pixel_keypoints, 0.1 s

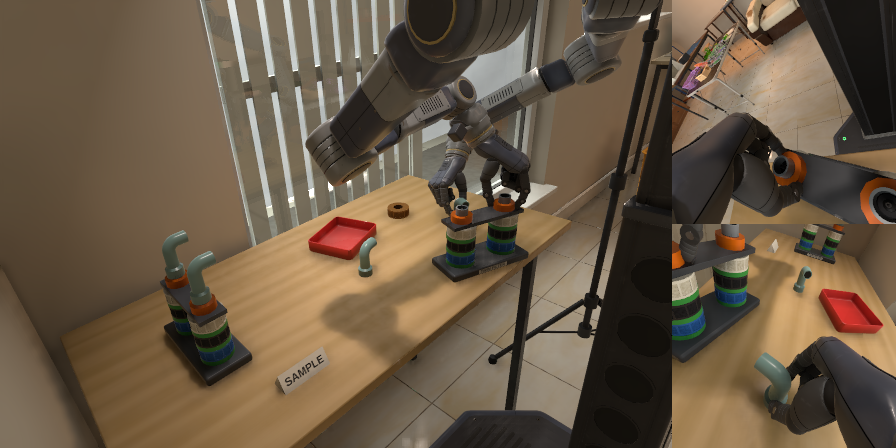R 304 -31 1088, 27 95 15, -85 31 -42, 9, tips 15 30 124, 16 62 126, 7 45 63, -10 42 57, -21 41 51. L 348 -47 888, 10 88 47, -91 -12 41, 21, tips 17 -22 124, 14 -71 125, 7 -45 63, -10 -41 57, -21 -41 52. Base. Camera 534, -9 -88 -46

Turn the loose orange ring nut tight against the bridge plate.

R607412500621479498615482502t501508498i502492498m500500500r500499500l500500500 L672388504660469502673471504t501469490i505529490m500500500r500499499l500499499 B500500500
